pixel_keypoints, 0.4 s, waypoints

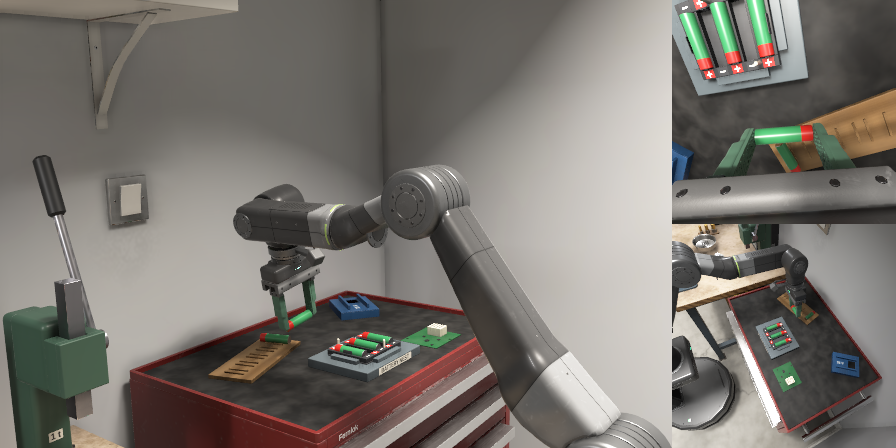R -75 179 1387, 13 93 33, -67 33 -66, 64. Base. Camera 492, -3 -99 -17

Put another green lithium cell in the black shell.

R473548498483626496478647484 B500500500
